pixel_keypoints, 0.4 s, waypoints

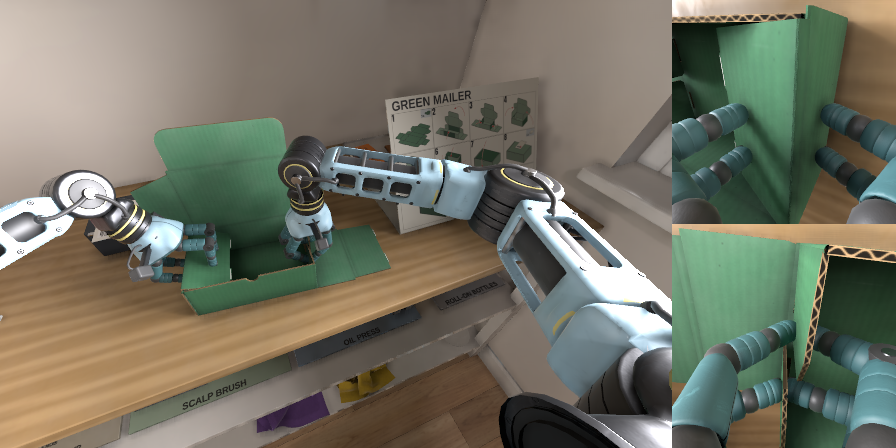R -53 58 597, -1 69 72, -93 25 -26, 0, tips 19 4 127, 19 16 123, -19 6 107, -19 -6 106. L -255 80 543, 46 54 71, -85 50 17, 47, tips 19 32 116, 19 -31 115, -19 -32 115, -19 32 115. Base. Camera 493, 0 -71 -71

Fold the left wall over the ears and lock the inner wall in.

R471482510479540507470544507t500518486i500481491m500482483r500517483 L312521519358576517384550512t500501500i500499501m500499500r500500500 B500500500
